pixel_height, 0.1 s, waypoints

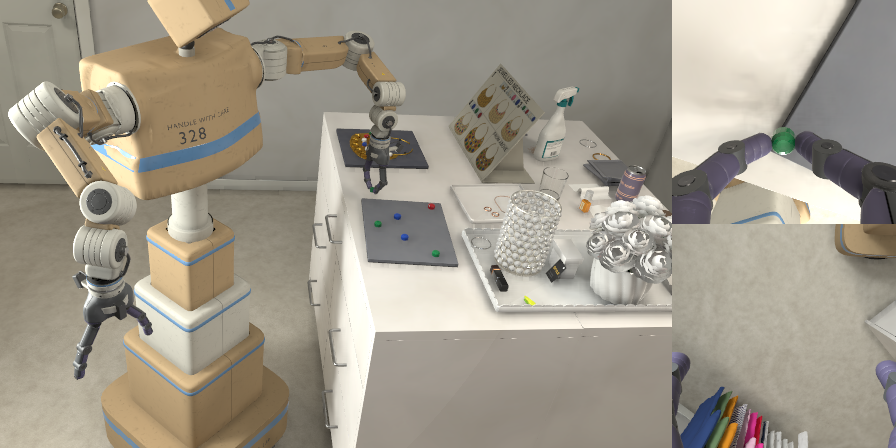R -325 895 853, 0 100 0, 62 0 79, 126, tips 0 -74 146, 0 74 147. L 208 1017 1712, 0 100 0, 54 0 -84, 15, tips 0 15 146, 0 -16 147. Base. Camera 1071, 5 56 83, 100 -9 0

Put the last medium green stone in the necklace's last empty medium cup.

R115348176500500500500 L374177059500499500486t500498499i500503499
